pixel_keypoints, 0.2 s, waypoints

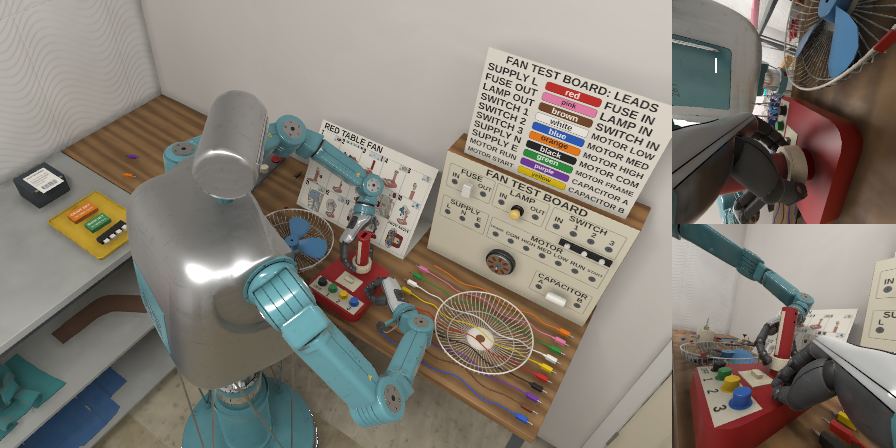R 93 191 1541, -60 12 79, 13 -96 24, 0, tips 14 41 123, 21 51 125, 4 49 124. L 72 109 1599, 33 90 27, 79 -42 45, 54, tips 14 -12 124, 20 -81 125, 5 -81 126. Base. Camera 1281, 2 -70 -71

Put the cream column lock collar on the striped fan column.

R561599502531606502532595502t501503499i500498499m500500500 L510499500534545501513564498t500506500i500495500m500493500 B500500500
